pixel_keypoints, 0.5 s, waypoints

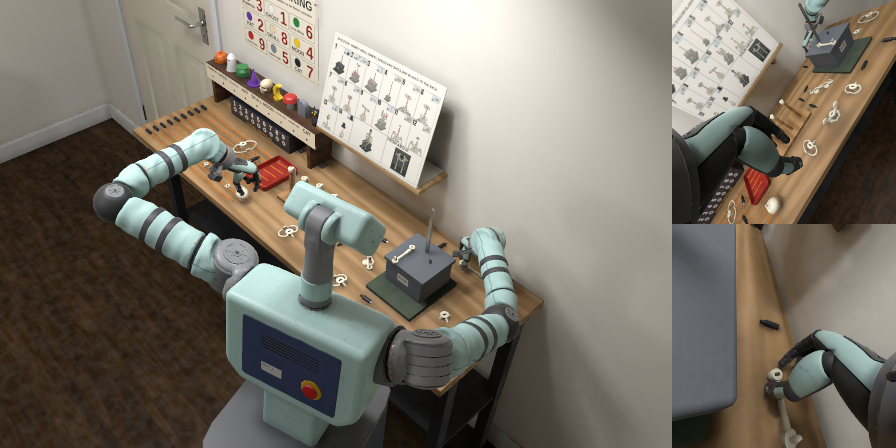R 371 109 1930, -10 73 67, -2 -68 73, 16, tips 13 19 105, 13 59 105, 5 37 63. L -238 -92 1795, -1 73 68, -90 29 -32, 14, tips 13 -21 105, 13 -58 106, 6 -37 62. Base. Camera 1409, 1 -73 -68

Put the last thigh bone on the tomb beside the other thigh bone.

R634511501625560503623550499t500507500i500495500m500500500 L408395500407450501417447499t500500500i500500500m500500500 B500500500
